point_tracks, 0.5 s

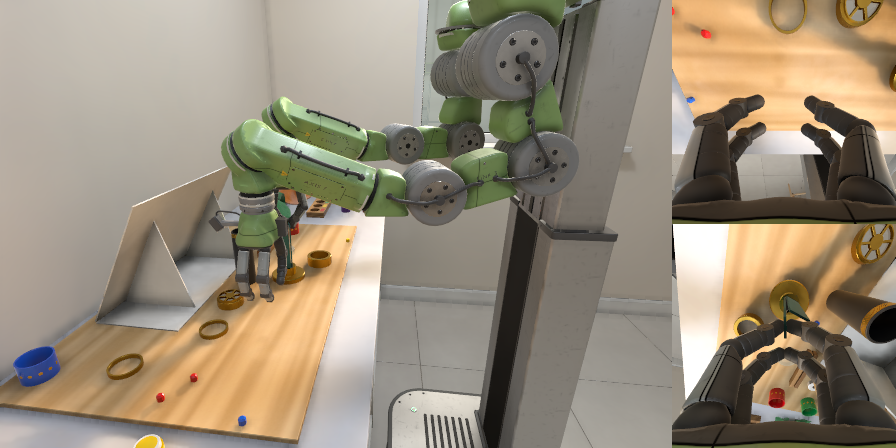R -119 -6 916, 2 94 34, -97 9 -21, 0, tips 18 -5 146, 18 9 146, -18 6 145, -18 -6 145. L -131 115 673, 2 94 34, 17 -34 92, 43, tips 19 30 146, 18 -30 147, -18 -30 147, -18 30 146. Base. Camera 1260, -2 -94 -34
0: (285.0, 173.8, 0.875)
1: (291.9, 220.1, 0.918)
2: (284.0, 220.8, 0.914)
3: (0.018, -0.005, 0.146)
4: (0.018, 0.009, 0.146)
5: (-0.018, 0.006, 0.145)
6: (-0.018, -0.006, 0.145)
10: (258.5, 224.3, 0.631)
11: (270.4, 276.6, 0.702)
12: (258.3, 293.6, 0.643)
13: (0.019, 0.030, 0.146)
14: (0.018, -0.030, 0.147)
15: (-0.018, -0.030, 0.147)
16: (-0.018, 0.030, 0.146)
base: (0.000, 0.000, 0.000)

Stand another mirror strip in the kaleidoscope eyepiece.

0: (284.7, 172.7, 0.874)
1: (291.9, 219.1, 0.918)
2: (283.6, 219.8, 0.913)
3: (0.018, -0.006, 0.147)
4: (0.018, 0.010, 0.147)
5: (-0.018, 0.006, 0.146)
6: (-0.018, -0.006, 0.146)
10: (258.5, 224.3, 0.631)
11: (270.4, 276.6, 0.702)
12: (258.4, 293.7, 0.643)
15: (-0.018, -0.030, 0.146)
